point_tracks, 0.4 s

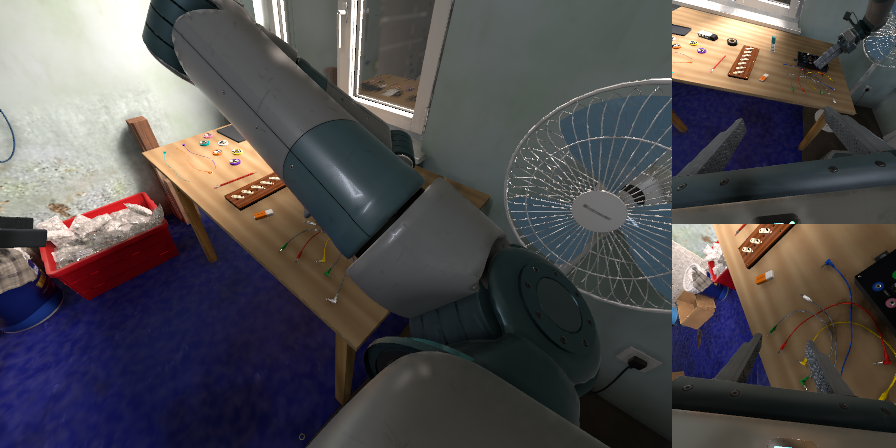R -34 -18 693, -55 42 72, 84 27 48, 70. L -471 11 417, 59 4 81, 80 13 -59, 128. Camera 584, 0 -74 -67
0: (349.3, 191.9, 0.606)
1: (305.8, 210.6, 0.671)
2: (336.4, 220.8, 0.714)
10: (-126.8, 227.7, 0.320)
11: (33.7, 237.8, 0.373)
12: (20.9, 223.4, 0.461)

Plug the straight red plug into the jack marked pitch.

0: (338.0, 208.3, 0.647)
1: (300.8, 222.4, 0.723)
2: (329.3, 238.6, 0.747)
10: (-126.7, 227.7, 0.320)
11: (33.8, 237.8, 0.374)
12: (21.0, 223.4, 0.461)
